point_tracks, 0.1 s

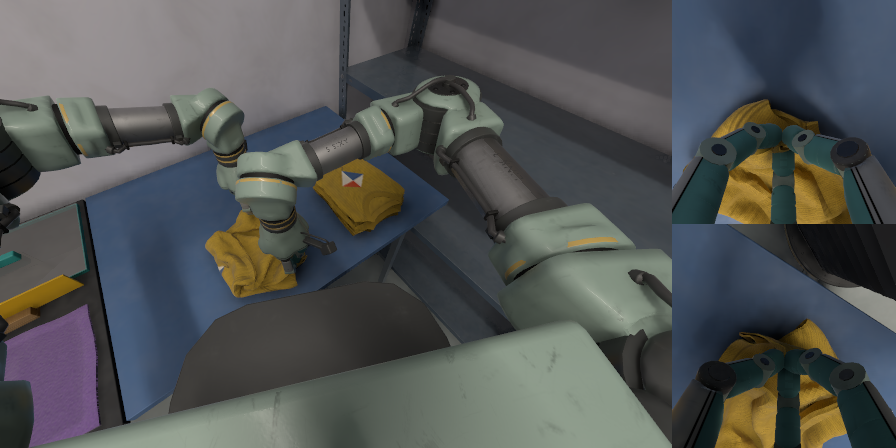R -95 79 531, 0 58 82, -80 49 -35, 0, tips 0 -8 147, 6 4 147, -3 7 145. L -211 -48 622, 0 58 82, 80 -49 35, 2, tips 0 7 147, 8 -5 148, -9 -6 146. Base. Head -12 54. Camera 550, 0 -58 -82
0: (281.5, 228.4, 0.432)
1: (295.2, 256.9, 0.534)
2: (287.2, 261.9, 0.527)
3: (0.000, -0.008, 0.147)
4: (0.006, 0.004, 0.147)
5: (-0.003, 0.007, 0.145)
10: (236.7, 168.2, 0.524)
11: (255.9, 202.2, 0.626)
12: (247.9, 206.2, 0.618)
13: (0.000, 0.007, 0.147)
14: (0.008, -0.005, 0.148)
15: (-0.009, -0.006, 0.146)
base: (0.000, 0.000, 0.000)
head: (-0.202, 0.950)

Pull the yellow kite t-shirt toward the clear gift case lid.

0: (277.7, 227.1, 0.423)
1: (299.3, 252.1, 0.531)
2: (277.0, 265.9, 0.512)
3: (0.000, 0.020, 0.128)
4: (-0.025, -0.015, 0.118)
5: (0.023, -0.013, 0.119)
10: (233.0, 166.0, 0.515)
11: (258.9, 198.1, 0.622)
12: (238.8, 208.1, 0.603)
13: (0.000, -0.020, 0.128)
14: (-0.025, 0.014, 0.118)
15: (0.023, 0.013, 0.119)
head: (-0.204, 0.950)
